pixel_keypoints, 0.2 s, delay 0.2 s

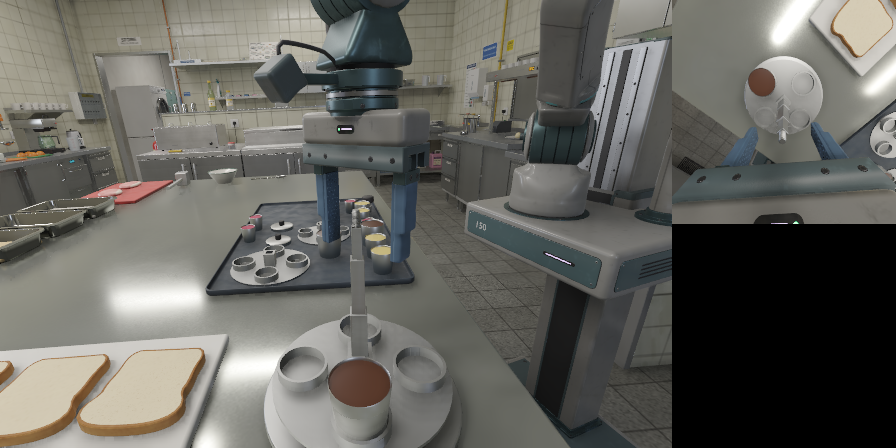R 27 14 327, 3 95 32, -76 -18 62, 74. Camera 1170, -5 -94 -33

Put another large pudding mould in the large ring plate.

R523340786553494775498475743
